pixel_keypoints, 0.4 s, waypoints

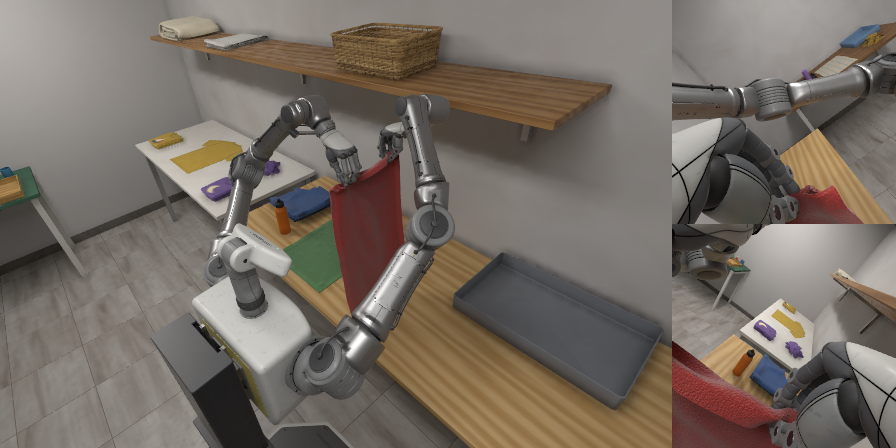R 172 -211 1191, -2 73 69, -65 -53 54, 1, tips 18 47 131, 26 64 135, 6 65 135, -12 59 131. L 27 -129 1099, 21 87 46, -62 -24 74, 0, tips 18 -47 132, 25 -63 135, 6 -62 135, -11 -58 132. Base. Camera 1131, -9 -81 -58

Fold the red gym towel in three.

R557351500553402502550400498t502522489i496483493m500490496r500501500 L500376500t502476488i497519492m500509496r500501500 B500500500
